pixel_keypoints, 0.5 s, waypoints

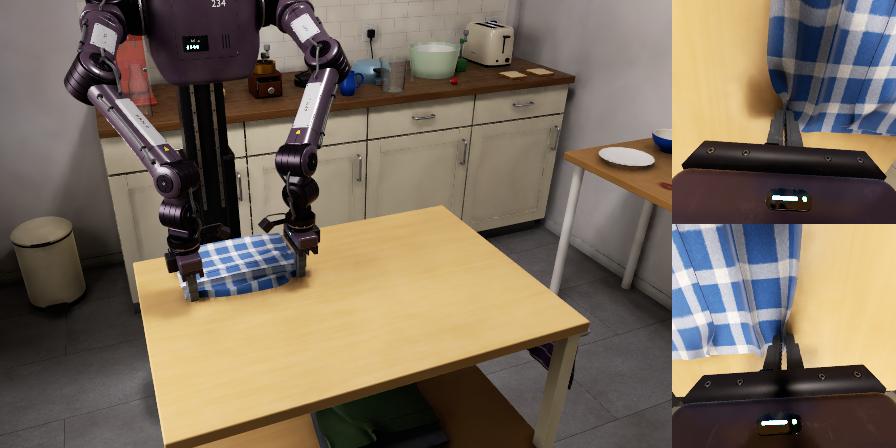R -324 160 1329, 2 88 48, 40 43 -81, 7. L -87 113 1416, -4 89 46, -40 -44 81, 3. Base. Camera 1597, 0 -88 -47

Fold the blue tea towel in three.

R346517509353583501355590505 L461485509461551500462555504 B500500500
